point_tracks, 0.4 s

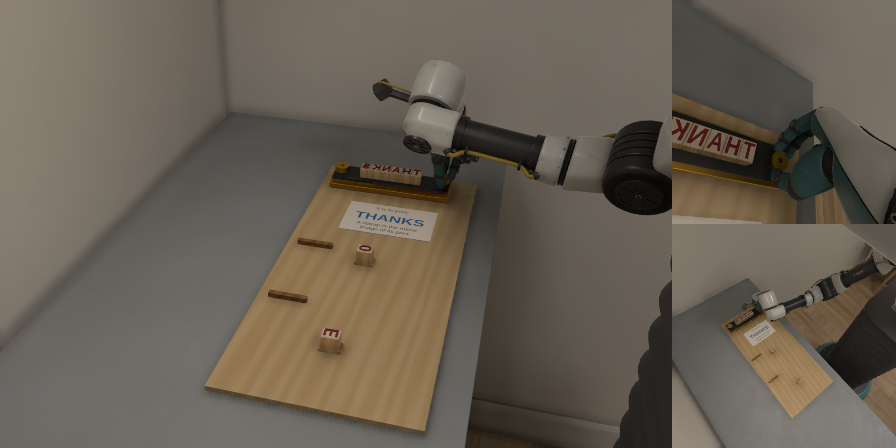R 186 -83 1280, -2 85 52, 49 -45 75, 18, tips 12 30 124, 23 63 125, 6 62 124, -10 40 60, -21 40 55. Base. Camera 654, 1 -85 -53
0: (449.5, 110.5, 1.218)
1: (438.4, 179.6, 1.266)
2: (446.7, 170.9, 1.295)
3: (0.012, 0.030, 0.124)
4: (0.023, 0.063, 0.125)
5: (0.006, 0.062, 0.124)
6: (-0.010, 0.040, 0.060)
7: (-0.021, 0.040, 0.055)
base: (0.000, 0.000, 0.000)

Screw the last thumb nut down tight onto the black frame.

0: (448.1, 110.4, 1.218)
1: (435.7, 175.8, 1.278)
2: (447.2, 173.8, 1.285)
3: (0.018, 0.040, 0.122)
4: (0.022, 0.060, 0.124)
5: (0.006, 0.061, 0.124)
6: (-0.010, 0.041, 0.058)
7: (-0.021, 0.041, 0.052)
